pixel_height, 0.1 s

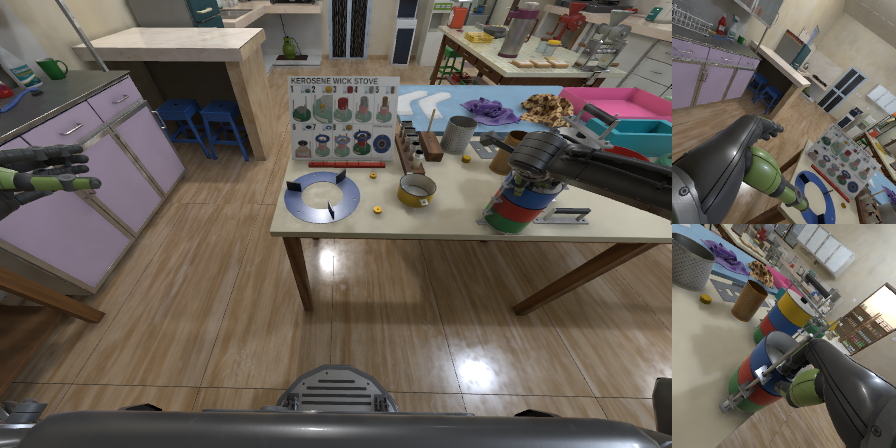R 481 387 444, 23 97 11, 82 -25 51, 0, tips 15 40 124, 24 51 126, 6 51 125, -10 43 56, -22 41 51. L -374 195 276, 66 32 68, 73 -4 -68, 96, tips 15 12 123, 21 -106 124, 4 -106 125, -13 -107 122, -28 -104 102. Base. Camera 542, 0 76 65, 100 0 0

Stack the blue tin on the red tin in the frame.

R520190154500500500500t512547468i491474485m497473479r500500500l500500500 L079166348500500500500 B500500500
